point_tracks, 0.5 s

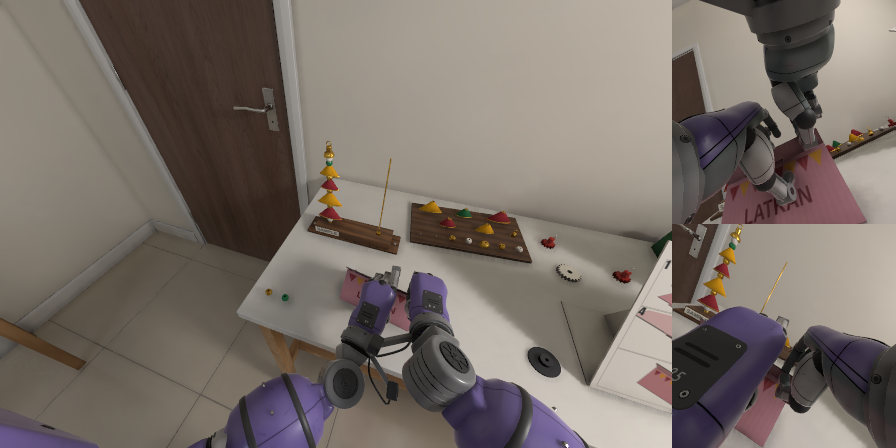R 162 151 545, 6 29 95, 31 -91 26, 0, tips 18 38 107, 19 51 108, 7 45 63, -10 44 56. L 129 138 556, 48 -16 86, -16 95 26, 37, tips 12 -10 112, 16 -80 110, 7 -43 74, -10 -40 66. Base. Camera 566, 0 -72 -69
0: (425.5, 291.0, 0.431)
1: (408.8, 297.6, 0.542)
2: (410.9, 288.5, 0.548)
3: (0.018, 0.038, 0.107)
4: (0.019, 0.051, 0.108)
5: (0.007, 0.045, 0.063)
6: (-0.010, 0.044, 0.056)
10: (375.0, 310.4, 0.452)
11: (390.8, 296.7, 0.563)
12: (396.4, 273.9, 0.548)
13: (0.012, -0.010, 0.112)
14: (0.016, -0.080, 0.110)
15: (0.007, -0.043, 0.074)
16: (-0.010, -0.040, 0.066)
base: (0.000, 0.000, 0.000)

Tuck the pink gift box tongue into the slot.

0: (424.7, 292.1, 0.431)
1: (408.2, 298.5, 0.543)
2: (410.3, 289.3, 0.548)
3: (0.018, 0.041, 0.105)
4: (0.019, 0.048, 0.106)
6: (-0.010, 0.043, 0.056)
10: (374.1, 311.1, 0.441)
11: (390.5, 297.4, 0.553)
12: (396.4, 273.0, 0.537)
13: (0.013, -0.008, 0.113)
